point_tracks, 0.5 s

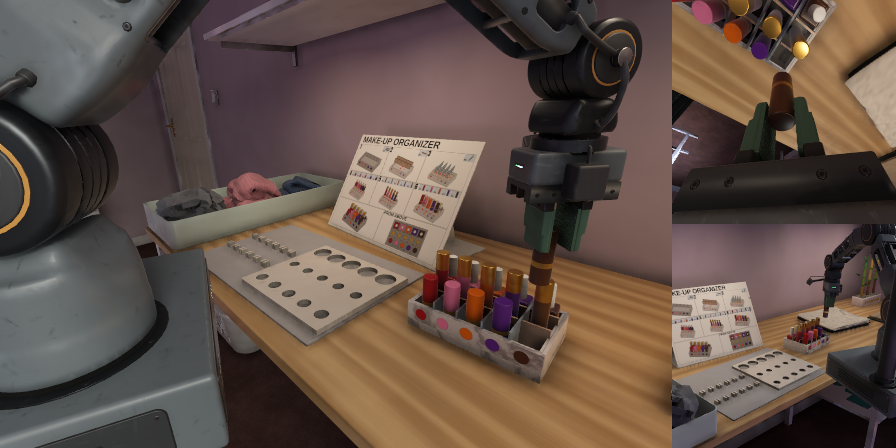R 256 15 407, 5 94 33, 100 -5 -2, 23. Base. Camera 358, -5 -94 -33
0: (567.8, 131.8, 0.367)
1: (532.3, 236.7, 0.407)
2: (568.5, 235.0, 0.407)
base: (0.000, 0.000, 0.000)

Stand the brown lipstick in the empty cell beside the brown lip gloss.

0: (561.4, 169.4, 0.381)
1: (537.0, 267.0, 0.421)
2: (553.4, 266.2, 0.420)
